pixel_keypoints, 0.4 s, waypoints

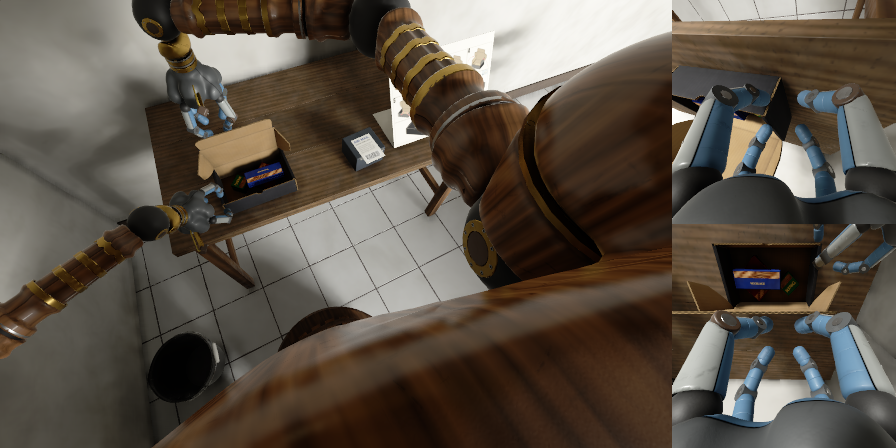R -339 -283 792, -2 39 92, -93 -34 13, 50, tips 0 -35 179, 34 1 178, 0 35 179, -35 0 179. L -395 -57 920, 11 -20 97, -41 88 23, 61, tips 0 40 179, 40 0 179, -1 -41 180, -40 0 179. Base. Camera 1682, 0 -42 -91

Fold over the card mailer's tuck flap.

R371333504399381514373366505t500500500i502498501m500500500r500500500 L357481505376487502383460508t500499501i500499500m502509497r500500500 B500500500
